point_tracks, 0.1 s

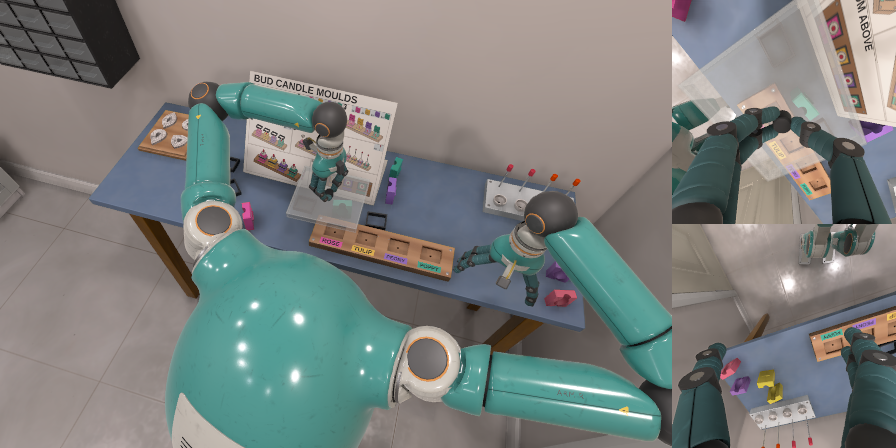R 320 116 797, -3 55 83, -84 -46 28, 126, tips 0 -75 146, 12 74 147, -12 74 147. L -16 -85 1006, -1 55 84, 73 -56 38, 10, tips 0 15 145, 12 -13 146, -12 -13 146. Base. Camera 929, 3 -56 -83
0: (518.3, 250.9, 0.698)
1: (529.2, 298.9, 0.777)
2: (459.9, 262.7, 0.818)
3: (0.000, -0.075, 0.146)
4: (0.012, 0.074, 0.147)
5: (-0.012, 0.074, 0.147)
10: (328.7, 157.2, 0.905)
11: (333.1, 186.4, 1.012)
12: (324.3, 192.7, 1.000)
13: (0.000, 0.015, 0.145)
14: (0.012, -0.013, 0.146)
15: (-0.012, -0.013, 0.146)
base: (0.000, 0.000, 0.000)

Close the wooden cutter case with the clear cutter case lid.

0: (518.0, 250.9, 0.698)
1: (529.0, 299.0, 0.777)
2: (459.7, 262.8, 0.818)
10: (308.3, 152.2, 0.912)
11: (313.0, 182.8, 1.017)
12: (307.0, 186.9, 1.009)
13: (0.000, -0.003, 0.137)
14: (0.012, 0.002, 0.140)
15: (-0.012, 0.002, 0.140)
